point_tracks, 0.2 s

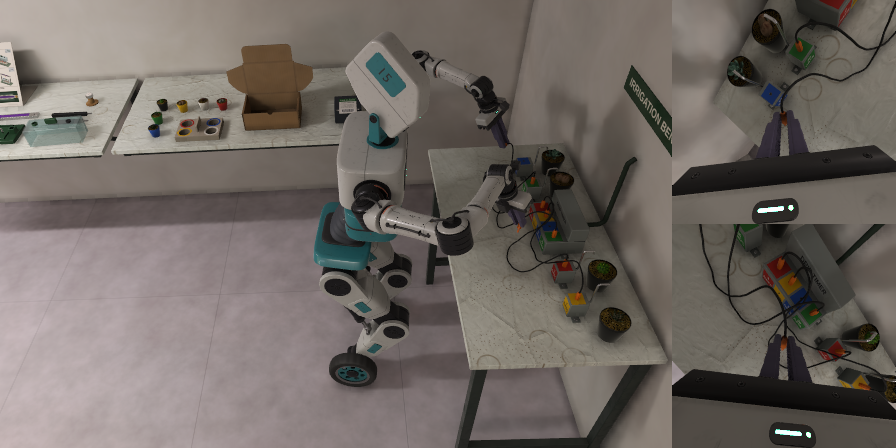R 595 -8 1783, 46 52 72, 67 33 -67, 12. L 630 -304 2067, 47 67 58, -66 70 -27, 12. Base. Camera 1426, -6 -71 -71
0: (510.0, 200.1, 1.696)
1: (514.4, 218.8, 1.793)
2: (523.2, 222.0, 1.772)
10: (493.0, 117.1, 1.998)
11: (500.4, 144.7, 2.063)
12: (505.3, 139.1, 2.071)
base: (0.000, 0.000, 0.000)

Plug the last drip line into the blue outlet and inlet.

0: (515.7, 203.5, 1.702)
1: (525.1, 219.0, 1.795)
2: (530.2, 221.4, 1.781)
10: (495.2, 118.4, 2.008)
11: (506.9, 144.7, 2.064)
12: (509.4, 141.1, 2.071)
